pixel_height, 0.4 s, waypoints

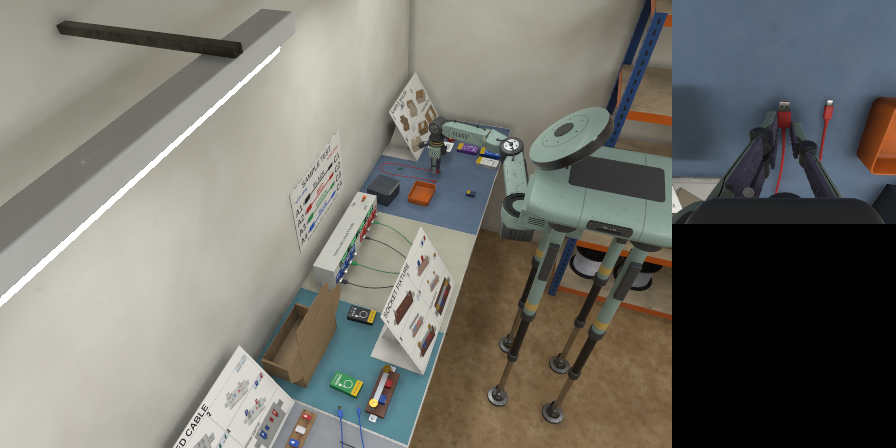R 367 1484 1856, 0 100 0, -39 0 -92, 15. Base. Camera 1517, -6 70 71, 100 8 0

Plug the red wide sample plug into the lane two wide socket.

R424142169501496500485
